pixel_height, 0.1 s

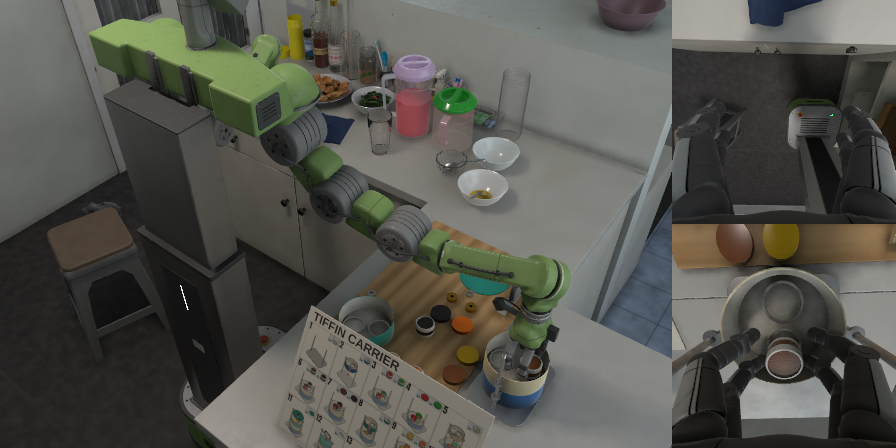R 354 1145 842, 0 100 0, 64 0 77, 52, tips 19 -34 147, 18 34 146, -18 29 149, -18 -29 149. L -244 1102 1764, 0 100 0, 77 0 -64, 126, tips 18 74 147, 18 -74 147, -18 -74 147, -18 74 147. Base. Camera 1253, -3 66 75, 100 5 0

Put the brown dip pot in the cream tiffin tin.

R522362092500500500499t500500500i500500500m500496499r500504499 L275120151 B500500500
